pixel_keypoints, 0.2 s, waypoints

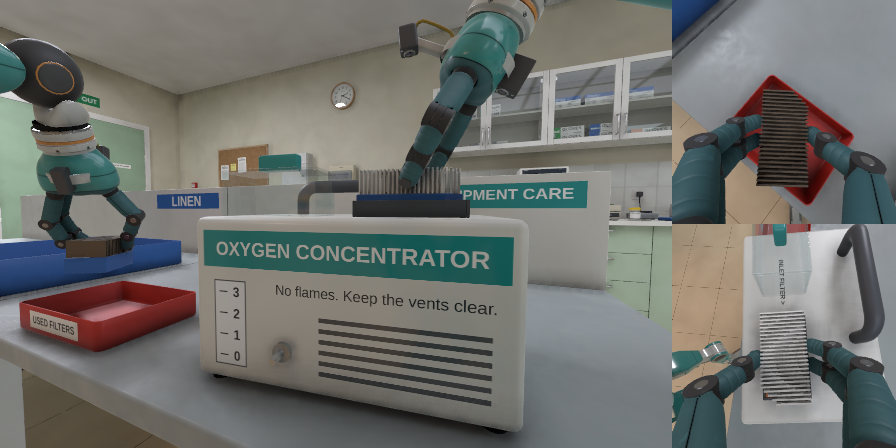R 78 -49 298, -45 87 17, 29 -3 95, 44, tips 0 -31 145, 12 30 146, -12 31 146. L -362 27 463, -9 86 50, 98 -1 20, 44, tips 0 31 145, 12 -30 146, -12 -30 146. Base. Head -12 3. Camera 978, 0 -100 -5

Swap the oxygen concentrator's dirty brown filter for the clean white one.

R640253500575418491578431507t500497500i500503500m500503500 L242415500287524497252524503t500487497i500510498m500510498 B500500500
